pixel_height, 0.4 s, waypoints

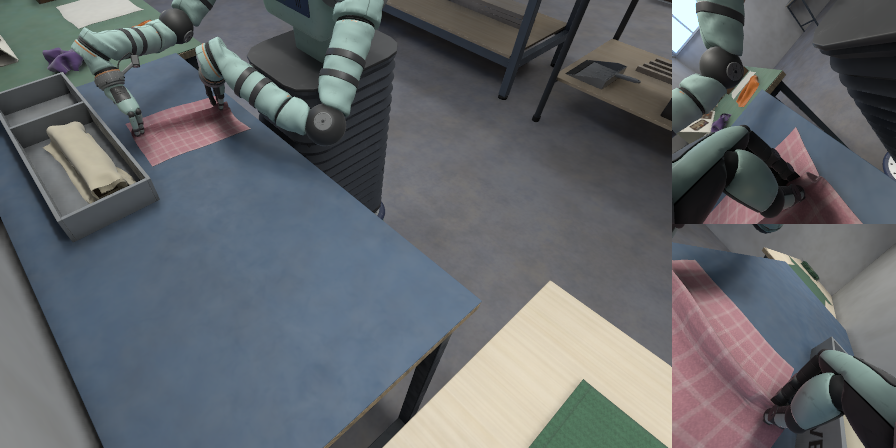R -485 644 867, 2 100 -2, 58 -3 -81, 0, tips 12 27 106, 15 38 104, 3 39 106. L -316 645 989, -1 100 2, 58 3 -82, 0, tips 13 -25 104, 17 -36 103, 4 -35 104. Base. Camera 679, 0 75 66, 100 0 0

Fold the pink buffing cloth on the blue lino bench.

R133112088483500488500t503520493i502492496m501495497 L213085088483500488500t501488497i500507496m501503499 B500501500
